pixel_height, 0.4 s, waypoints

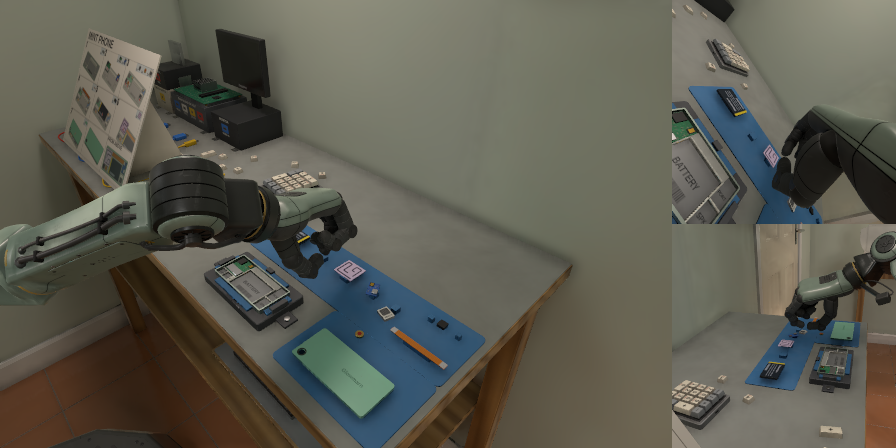R -20 403 499, 37 93 8, 48 -26 83, 0, tips 23 43 127, 25 68 129, 8 53 89, -14 48 79. Camera 461, -1 56 83, 100 2 0

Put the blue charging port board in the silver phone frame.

R366276044488480493503t500497502i499505501m499500501r500500501
